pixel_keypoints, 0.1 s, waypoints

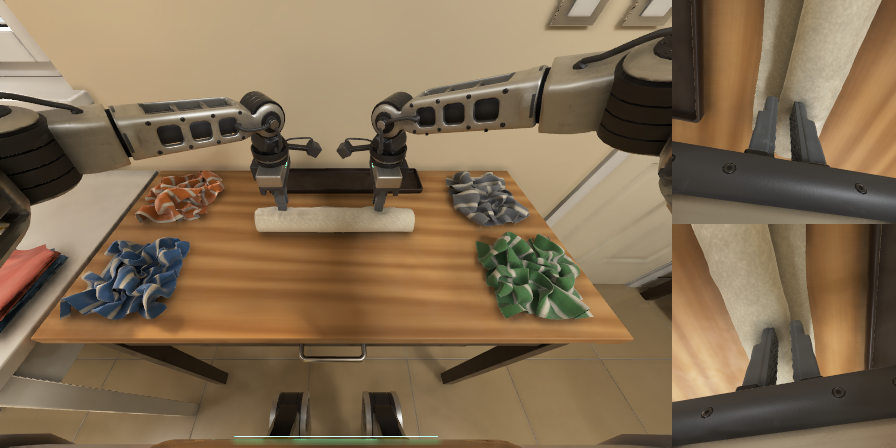R 100 -50 562, 0 65 76, -1 -76 65, 14. L -127 -51 563, 0 65 76, 1 76 -65, 14. Base. Head 0 50. Camera 1253, 0 -65 -76

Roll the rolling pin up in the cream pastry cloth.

R548404512541475511540460510 L436402510445475505447457513 B500500500 E500499
